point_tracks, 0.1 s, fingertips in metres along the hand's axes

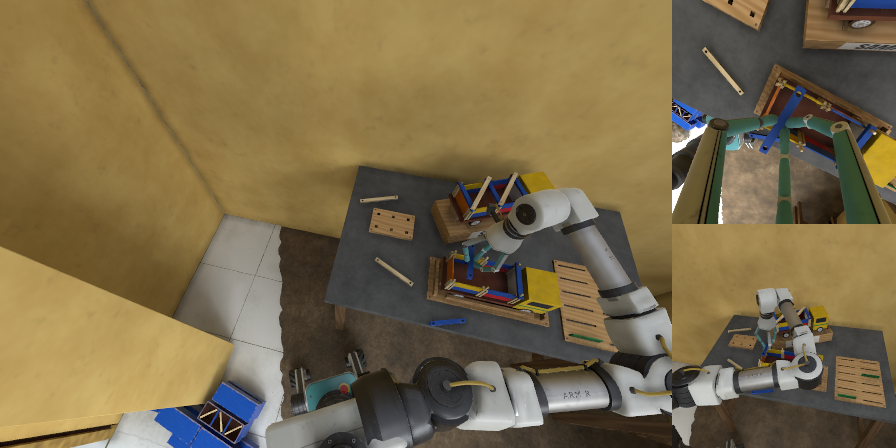R 417 112 868, -6 49 87, 96 28 -9, 9, tips 0 -17 199, 7 5 198, -6 5 198. Base. Camera 1811, -1 -50 -87
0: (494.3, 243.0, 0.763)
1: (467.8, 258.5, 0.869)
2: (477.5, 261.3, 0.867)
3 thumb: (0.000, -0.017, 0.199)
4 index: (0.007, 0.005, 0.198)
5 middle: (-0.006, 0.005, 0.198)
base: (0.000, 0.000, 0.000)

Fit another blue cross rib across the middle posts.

0: (515.8, 249.1, 0.760)
1: (488.1, 264.7, 0.865)
2: (494.8, 266.3, 0.864)
3 thumb: (0.000, -0.004, 0.195)
4 index: (0.007, -0.004, 0.196)
5 middle: (-0.007, -0.004, 0.196)
